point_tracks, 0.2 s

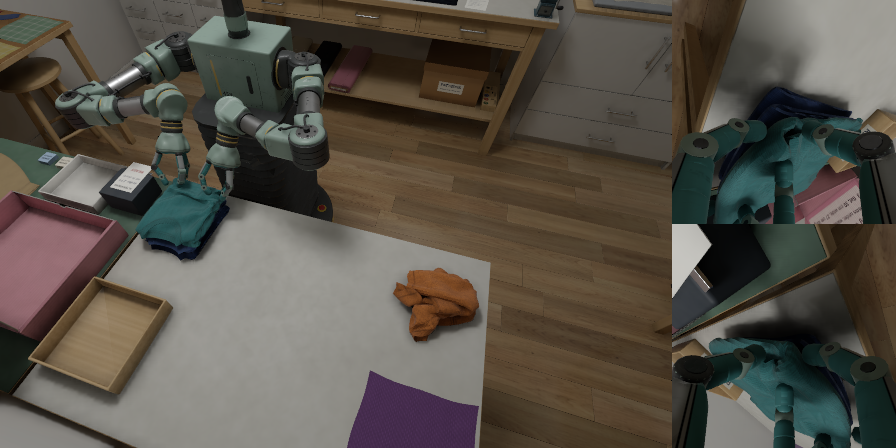R -500 -133 1079, -8 94 33, 96 -1 27, 38, tips 0 -27 146, 24 13 147, -23 14 147. L -356 -96 1050, -28 89 37, 67 45 -59, 37, tips 0 27 147, 23 -13 147, -23 -13 147. Base. Camera 863, 0 -59 -81
0: (171.8, 141.0, 1.040)
1: (164.4, 180.0, 1.072)
2: (184.6, 180.5, 1.087)
3: (0.000, -0.027, 0.146)
4: (0.024, 0.013, 0.147)
5: (-0.023, 0.014, 0.147)
10: (223.7, 153.3, 1.007)
11: (221.9, 195.2, 1.034)
12: (213.1, 187.7, 1.067)
13: (0.000, 0.027, 0.147)
14: (0.023, -0.013, 0.147)
15: (-0.023, -0.013, 0.147)
base: (0.000, 0.000, 0.000)

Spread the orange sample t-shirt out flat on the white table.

0: (171.0, 137.9, 1.036)
1: (163.8, 177.2, 1.069)
2: (184.7, 177.5, 1.085)
3: (0.000, -0.029, 0.146)
4: (0.024, 0.014, 0.147)
5: (-0.024, 0.014, 0.147)
10: (223.8, 150.7, 1.002)
11: (222.5, 193.0, 1.030)
12: (213.3, 185.1, 1.065)
13: (0.000, 0.028, 0.147)
14: (0.024, -0.014, 0.147)
15: (-0.024, -0.014, 0.147)
